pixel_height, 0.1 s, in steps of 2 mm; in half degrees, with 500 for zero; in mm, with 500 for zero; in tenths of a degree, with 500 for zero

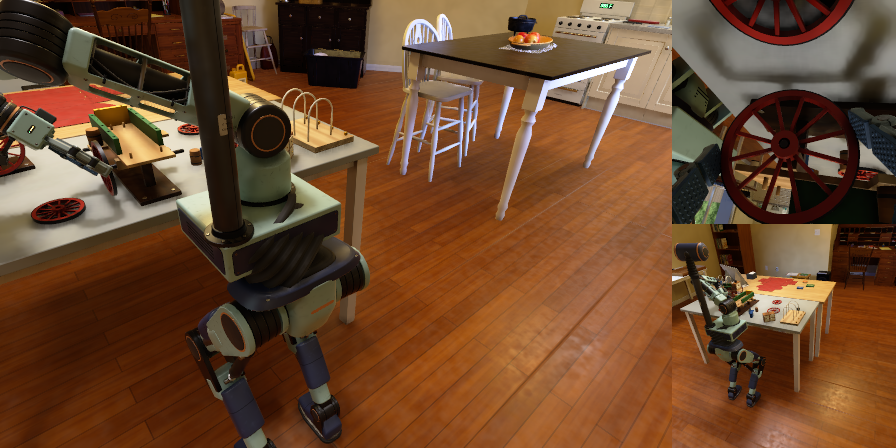R -530 422 857, 67 70 24, -61 34 72, 128. Base. Camera 1320, 2 54 84, 100 -3 0

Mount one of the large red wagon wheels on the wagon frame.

R107169449500500500489
